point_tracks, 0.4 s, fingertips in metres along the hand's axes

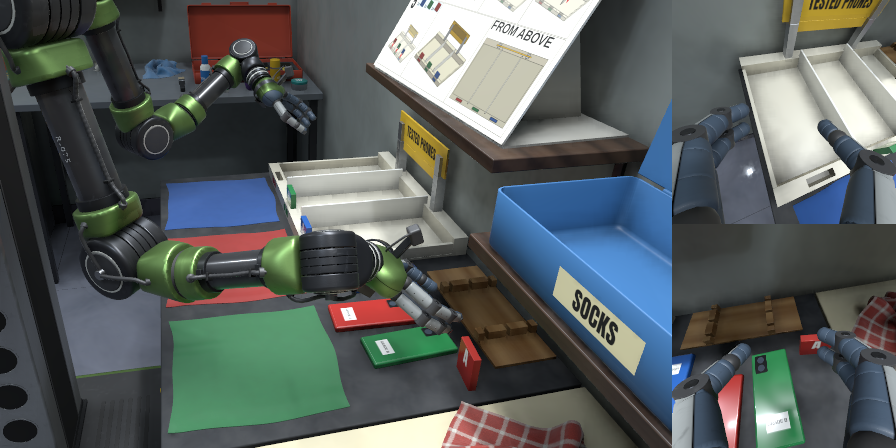R 155 119 884, 79 47 41, 16 47 -86, 74, tips 0 -46 146, 12 44 147, -12 45 147. L -80 -258 1494, 74 64 19, -13 43 -89, 75, tips 0 47 146, 12 -46 147, -12 -46 147. Base. Camera 625, 3 -88 -47
0: (377.4, 266.6, 0.835)
1: (427.8, 283.7, 0.925)
2: (447.3, 320.1, 0.844)
3 thumb: (0.000, -0.046, 0.146)
4 index: (0.012, 0.044, 0.147)
5 middle: (-0.012, 0.045, 0.147)
10: (268.0, 90.3, 1.471)
11: (300.2, 127.5, 1.451)
12: (307.0, 117.4, 1.537)
13 thumb: (0.000, 0.047, 0.146)
14 index: (0.012, -0.046, 0.147)
15 middle: (-0.012, -0.046, 0.147)
base: (0.000, 0.000, 0.000)

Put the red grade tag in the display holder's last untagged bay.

0: (404.7, 303.5, 0.812)
1: (454.6, 318.5, 0.900)
2: (476.0, 358.6, 0.820)
4 index: (0.012, 0.044, 0.146)
5 middle: (-0.012, 0.044, 0.147)
10: (268.0, 90.3, 1.470)
11: (300.2, 127.6, 1.451)
12: (307.1, 117.4, 1.537)
